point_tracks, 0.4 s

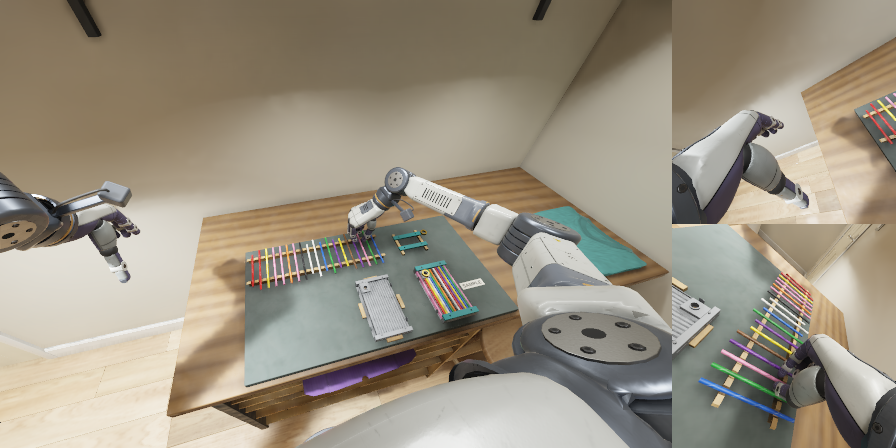R 77 48 773, 0 70 71, -98 13 -13, 0, tips 15 36 124, 16 58 126, 6 43 74, -10 40 65, -21 39 59. L -391 51 457, 0 70 71, 42 65 -64, 96, tips 15 12 123, 21 -106 124, 4 -106 125, -13 -107 122, -28 -104 102. Base. Camera 1430, 0 -70 -71
0: (362.3, 210.0, 0.688)
1: (362.2, 237.6, 0.774)
2: (356.0, 238.5, 0.772)
3: (0.015, 0.036, 0.124)
4: (0.016, 0.058, 0.126)
5: (0.006, 0.043, 0.074)
6: (-0.010, 0.040, 0.065)
7: (-0.021, 0.039, 0.059)
10: (78.4, 201.5, 0.371)
11: (122.4, 274.5, 0.420)
12: (130.0, 229.9, 0.493)
13: (0.015, 0.012, 0.123)
14: (0.021, -0.106, 0.124)
15: (0.004, -0.106, 0.125)
16: (-0.013, -0.107, 0.122)
17: (-0.028, -0.104, 0.102)
base: (0.000, 0.000, 0.000)

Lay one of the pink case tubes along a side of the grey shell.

0: (362.2, 212.1, 0.693)
1: (362.2, 239.2, 0.780)
2: (356.0, 240.1, 0.777)
3: (0.015, 0.035, 0.124)
6: (-0.010, 0.040, 0.066)
7: (-0.021, 0.039, 0.060)
10: (78.5, 201.5, 0.371)
11: (122.5, 274.5, 0.420)
12: (130.0, 229.9, 0.493)
